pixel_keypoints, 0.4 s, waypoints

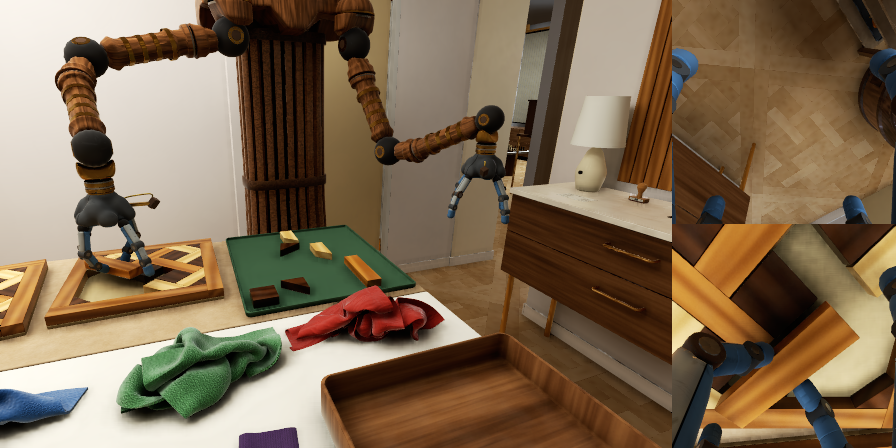R -554 95 956, -1 95 32, -40 29 -87, 34, tips 0 -27 178, 117 0 177, 0 27 178, -115 0 177. L 461 -48 1242, -1 95 32, -90 13 -41, 195, tips 0 110 179, 110 0 179, 0 -110 179, -110 0 179. Base. Camera 466, 1 -95 -32

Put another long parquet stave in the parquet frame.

R271488501287552494272560508t500511495i500500500m500484493r499500500 L645422500614482500664471500 B500500500
